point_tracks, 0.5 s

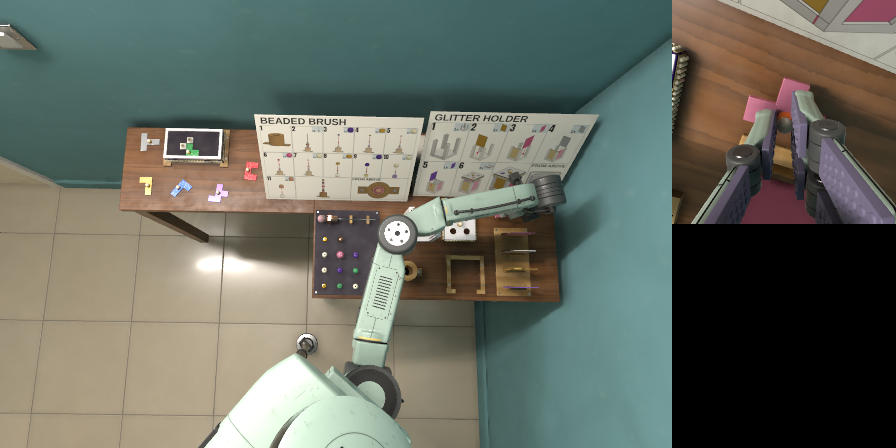R 493 -34 1274, 0 16 99, 94 -34 6, 10. Base. Camera 1296, 1 -18 -98
0: (524.1, 202.5, 1.156)
1: (501.7, 212.8, 1.273)
2: (511.1, 209.4, 1.275)
base: (0.000, 0.000, 0.000)

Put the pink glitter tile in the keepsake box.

0: (498.2, 222.7, 1.063)
1: (488.0, 216.4, 1.181)
2: (495.8, 214.3, 1.176)
